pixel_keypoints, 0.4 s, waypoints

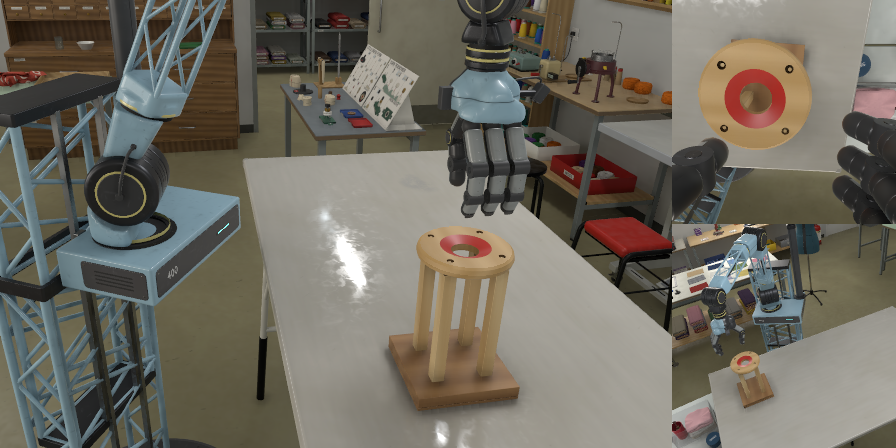R 205 -56 949, -1 91 41, 22 41 -89, 90, tips 0 -58 176, 30 55 178, 0 55 178, -30 55 178. Camera 1683, 3 -90 -43

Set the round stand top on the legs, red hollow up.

R639312497617413496645449500t500501500i500500500m500500500r500500500
